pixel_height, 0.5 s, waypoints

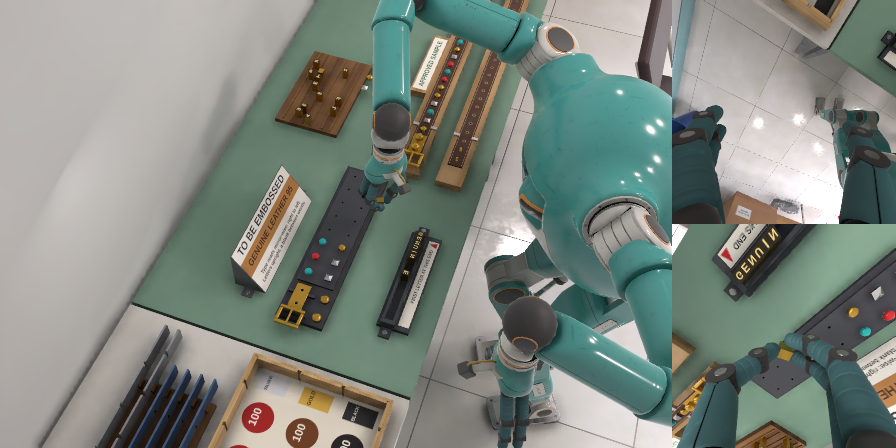R 96 1300 1031, -3 100 0, -87 -3 -50, 7, tips 0 -13 145, 12 9 146, -12 13 147. L 258 1160 523, 0 100 0, -9 0 100, 126, tips 0 75 145, 12 -74 147, -12 -74 147. Base. Camera 1394, 0 80 60, 100 0 0

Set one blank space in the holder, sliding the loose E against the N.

R401254079499539501493t500503498i500500500m500495498 L500397234500500500500 B500500500
